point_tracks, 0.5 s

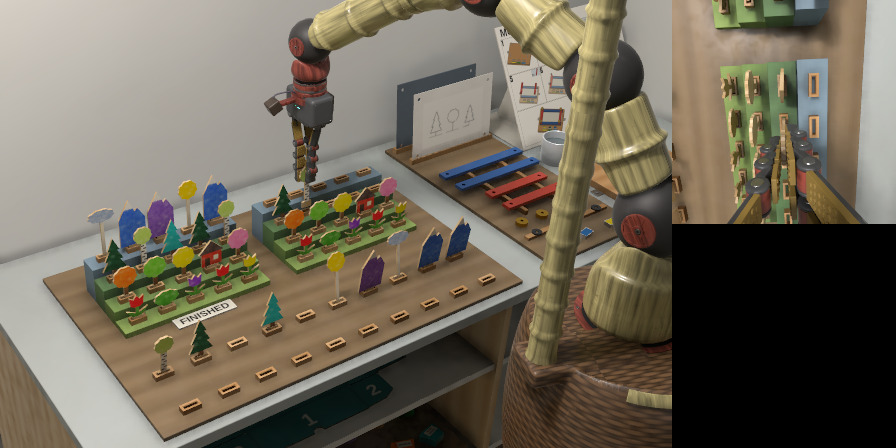R -55 -102 1978, -4 84 55, -58 -46 67, 3. Base. Camera 1155, 4 -84 -55
0: (308.2, 117.1, 1.912)
1: (310.2, 174.0, 1.970)
2: (303.7, 168.9, 1.986)
base: (0.000, 0.000, 0.000)

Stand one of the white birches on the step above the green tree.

0: (308.2, 121.8, 1.919)
1: (309.8, 178.0, 1.977)
2: (304.1, 173.6, 1.991)
